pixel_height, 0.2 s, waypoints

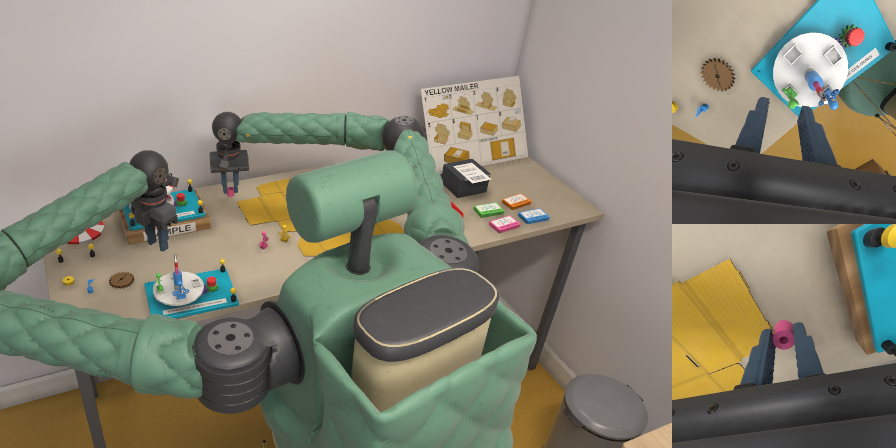R -256 1067 1664, 0 100 2, -98 1 -21, 21. L -380 987 1276, 0 100 0, 81 0 -58, 32. Camera 1155, 4 58 82, 100 -6 0

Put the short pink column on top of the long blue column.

R222193105499500500479 L137239159500500500500
